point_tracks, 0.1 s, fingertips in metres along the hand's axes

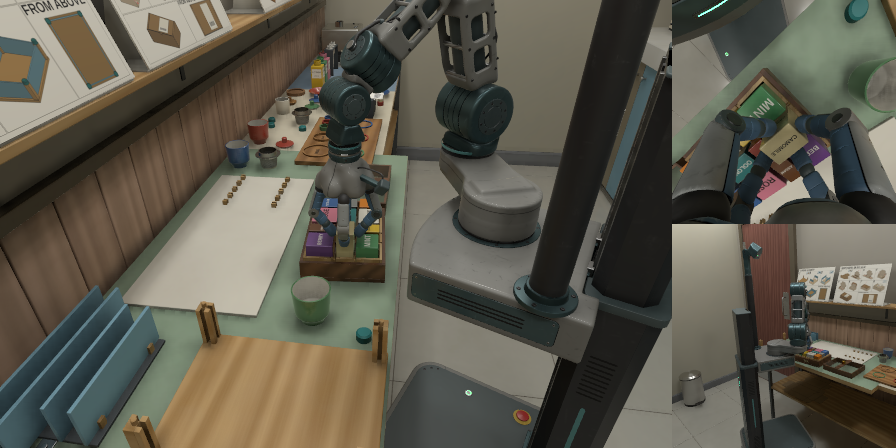R 18 11 911, 1 84 55, -100 -3 6, 31, tips 0 -26 156, 32 0 157, 0 24 155, -31 0 157. Base. Camera 600, -2 -84 -54
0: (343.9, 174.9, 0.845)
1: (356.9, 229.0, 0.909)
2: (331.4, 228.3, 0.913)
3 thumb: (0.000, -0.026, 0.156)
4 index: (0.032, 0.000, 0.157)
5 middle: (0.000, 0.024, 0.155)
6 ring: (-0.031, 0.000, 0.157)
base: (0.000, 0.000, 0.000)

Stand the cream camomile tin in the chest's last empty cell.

0: (344.0, 175.8, 0.847)
1: (353.0, 229.7, 0.911)
2: (335.1, 229.2, 0.913)
3 thumb: (0.000, -0.023, 0.154)
4 index: (0.017, -0.001, 0.151)
5 middle: (0.000, 0.019, 0.153)
6 ring: (-0.016, -0.001, 0.151)
